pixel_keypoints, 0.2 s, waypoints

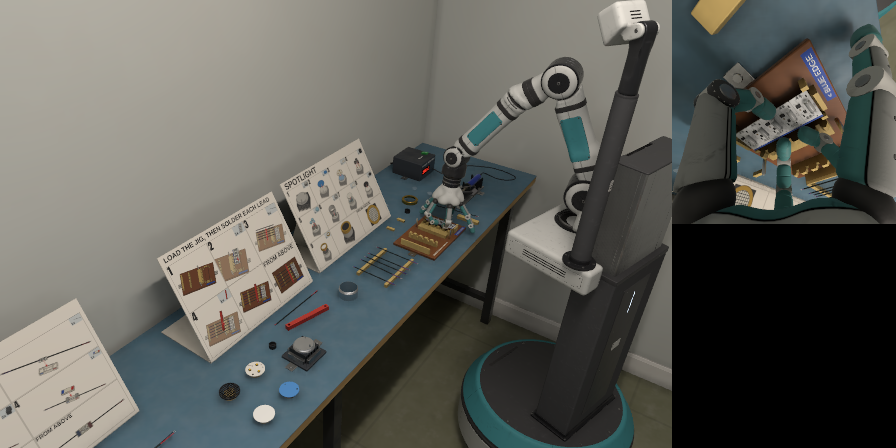R 368 1 2028, -10 88 46, -58 32 -75, 36, tips 0 -28 133, 98 -32 141, 15 20 132, -15 20 132, -97 -32 141. Base. Camera 1105, 1 -84 -53

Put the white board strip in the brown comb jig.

R611452500607496498602502502t500501500i500500500m500499500r500499500l500500500 B500500500
